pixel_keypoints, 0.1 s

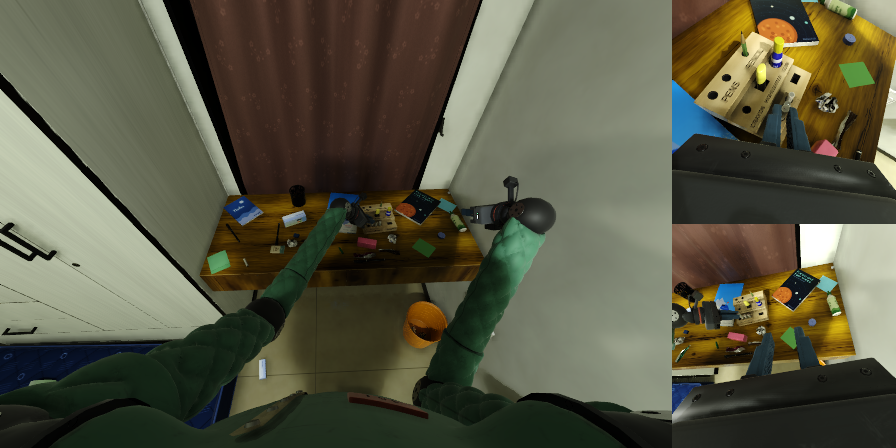R 428 -40 765, -11 -11 99, 99 -11 10, 29. L 161 -18 1113, 69 21 69, 40 69 -60, 9. Base. Camera 912, 0 -65 -76

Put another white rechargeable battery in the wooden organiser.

R663484500 L517484504534496508533492500 B500500500
